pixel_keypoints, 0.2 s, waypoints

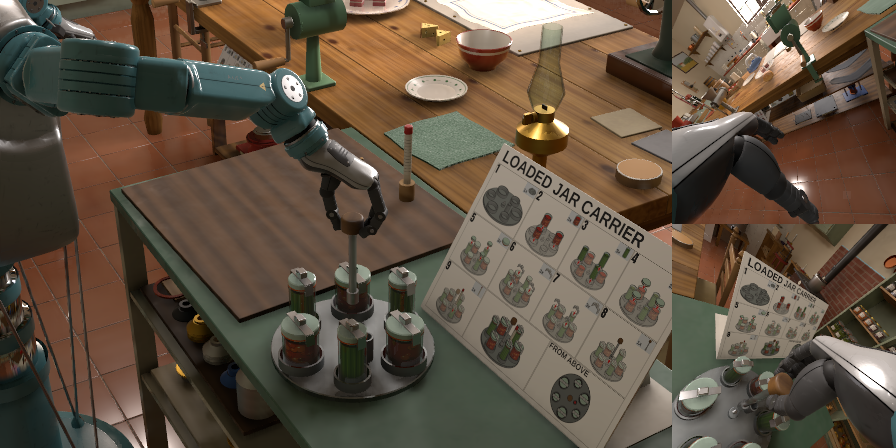R 23 0 1562, 1 85 53, 96 14 -25, 26, tips 15 26 124, 24 67 125, 6 67 125. L -538 -319 2268, 1 85 52, -55 44 -71, 96, tips 15 12 123, 21 -106 124, 4 -106 125. Base. Camera 1036, -1 -85 -52

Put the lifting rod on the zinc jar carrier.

R514423507504527506524532508t502521493i498488497m500489496 L239194500227289500267261500
